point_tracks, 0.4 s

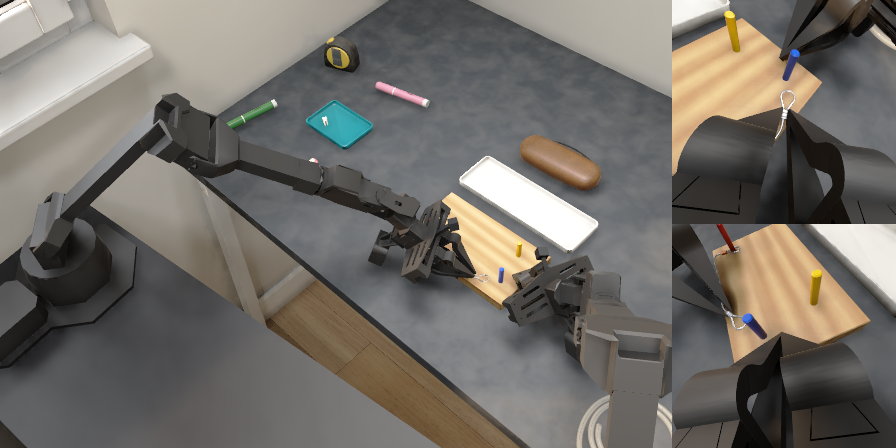R 296 91 1281, -30 -6 95, 85 -47 24, 0. L 216 79 1298, 75 58 30, -33 73 -60, 5. Camera 1100, -11 -63 -77
0: (559.5, 289.7, 1.167)
1: (512.2, 282.0, 1.279)
2: (521.9, 276.0, 1.284)
10: (413.3, 228.8, 1.262)
11: (464.4, 277.0, 1.290)
12: (467.8, 265.4, 1.305)

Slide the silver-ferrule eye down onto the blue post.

0: (559.4, 289.7, 1.167)
1: (512.1, 282.1, 1.279)
2: (521.8, 276.1, 1.284)
10: (422.0, 231.0, 1.256)
11: (472.6, 280.4, 1.283)
12: (476.0, 271.1, 1.295)
